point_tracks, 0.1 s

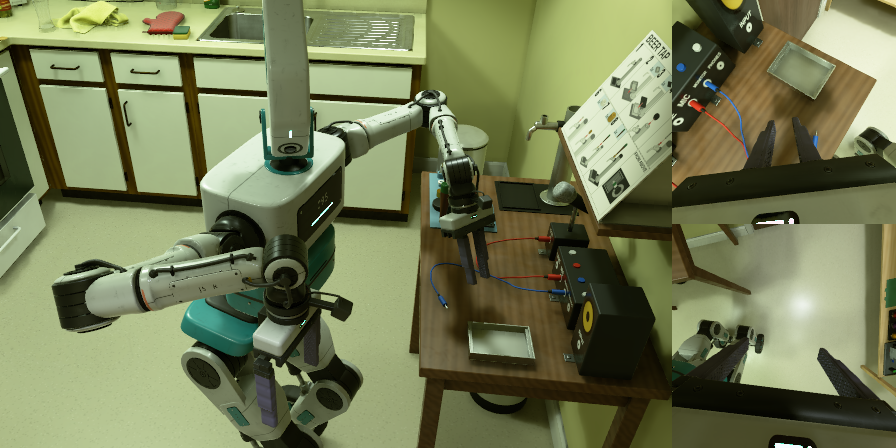R -72 265 1025, -1 82 57, -44 51 -74, 128. L 337 123 1493, 23 94 25, -83 32 -46, 32. Base. Camera 1035, 1 -82 -57
0: (288.1, 332.6, 0.956)
1: (311.7, 355.5, 1.079)
2: (267.1, 419.5, 0.970)
10: (468.1, 227.4, 1.464)
11: (469.1, 278.9, 1.481)
12: (484.8, 271.0, 1.505)
base: (0.000, 0.000, 0.000)

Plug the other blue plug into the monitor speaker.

0: (288.2, 332.6, 0.956)
1: (311.7, 355.6, 1.079)
2: (267.2, 419.5, 0.970)
10: (450.5, 232.1, 1.481)
11: (446.8, 283.1, 1.497)
12: (465.5, 278.0, 1.513)
